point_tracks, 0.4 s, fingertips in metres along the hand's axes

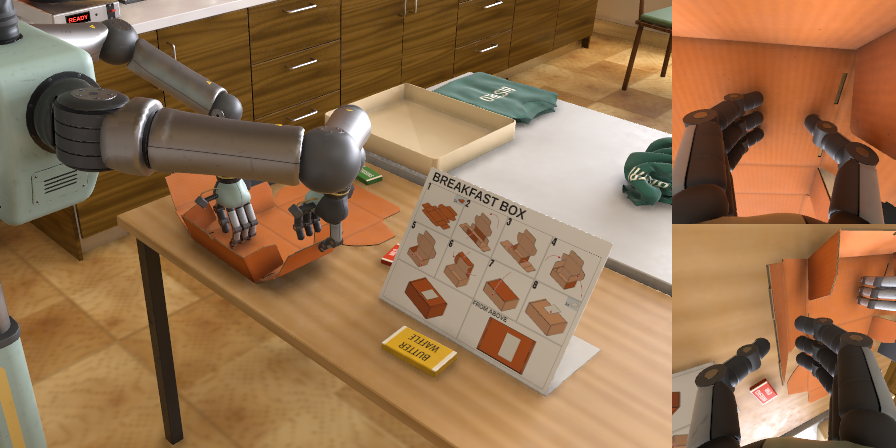R -41 27 1669, -25 65 72, -61 -68 40, 27, tips 0 -25 144, 23 20 146, 0 20 146, -23 20 146. L -246 20 1917, 0 86 52, -66 -39 64, 45, tips 0 32 145, 23 -30 146, 0 -30 146, -23 -30 146. Base. Camera 1011, 0 -86 -51
0: (329.3, 197.1, 1.583)
1: (322.0, 243.5, 1.660)
2: (308.4, 228.2, 1.678)
3 thumb: (0.000, -0.025, 0.144)
4 index: (0.023, 0.020, 0.146)
5 middle: (0.000, 0.020, 0.146)
6 ring: (-0.023, 0.020, 0.146)
10: (229.0, 187.1, 1.855)
11: (224.6, 225.8, 1.937)
12: (240.0, 236.6, 1.896)
13 thumb: (0.000, 0.032, 0.145)
14 index: (0.023, -0.030, 0.146)
15 middle: (0.000, -0.030, 0.146)
16 ring: (-0.023, -0.030, 0.146)
base: (0.000, 0.000, 0.000)

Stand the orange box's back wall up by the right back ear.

0: (324.0, 158.7, 1.647)
1: (322.4, 208.8, 1.712)
2: (311.1, 199.2, 1.733)
3 thumb: (0.000, -0.019, 0.144)
4 index: (0.023, 0.018, 0.146)
5 middle: (0.000, 0.018, 0.146)
6 ring: (-0.023, 0.018, 0.146)
10: (229.9, 191.7, 1.859)
11: (223.6, 228.9, 1.945)
12: (240.9, 241.4, 1.900)
14 index: (0.023, -0.037, 0.148)
15 middle: (0.000, -0.038, 0.148)
16 ring: (-0.023, -0.036, 0.148)
